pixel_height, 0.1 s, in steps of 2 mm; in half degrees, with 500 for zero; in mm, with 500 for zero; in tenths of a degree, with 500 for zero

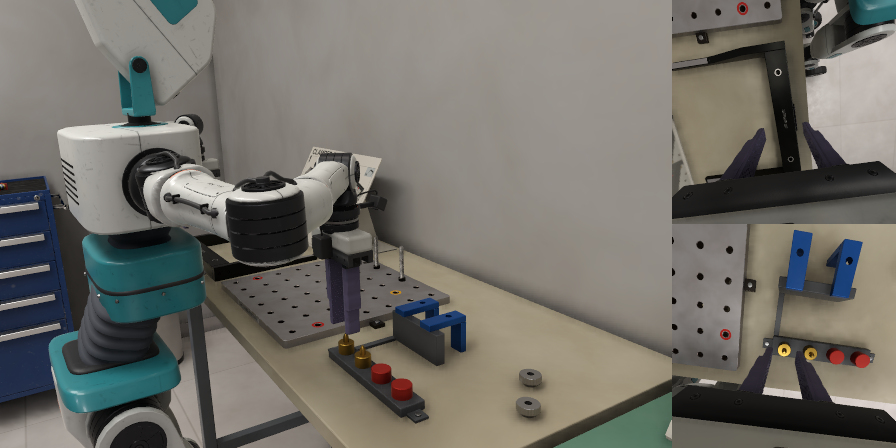R -4 402 909, 0 100 0, 48 0 -88, 42. L -391 357 1516, 0 100 -1, -86 0 -50, 69. Base. Camera 1337, -1 24 97, 100 5 0

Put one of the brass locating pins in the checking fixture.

R344325463500500500500 L199220490500500500500 B500500500
